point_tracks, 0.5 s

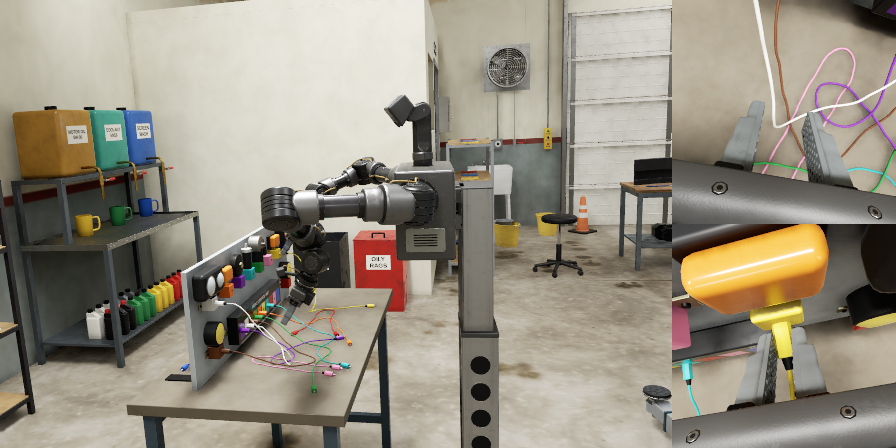R -216 113 2461, -53 81 26, 20 -18 96, 14. L -154 294 1836, -45 86 23, 16 -18 97, 33. Base. Camera 1584, -5 -98 -17
0: (298.1, 226.9, 2.429)
1: (282.2, 251.0, 2.444)
2: (284.5, 249.1, 2.477)
10: (302.4, 285.1, 1.808)
11: (287.6, 314.6, 1.862)
12: (283.5, 320.3, 1.810)
base: (0.000, 0.000, 0.000)

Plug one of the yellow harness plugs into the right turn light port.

0: (295.9, 227.3, 2.431)
1: (279.8, 250.7, 2.450)
2: (281.7, 249.2, 2.476)
10: (301.6, 285.4, 1.809)
11: (286.9, 315.0, 1.862)
12: (282.8, 320.6, 1.810)
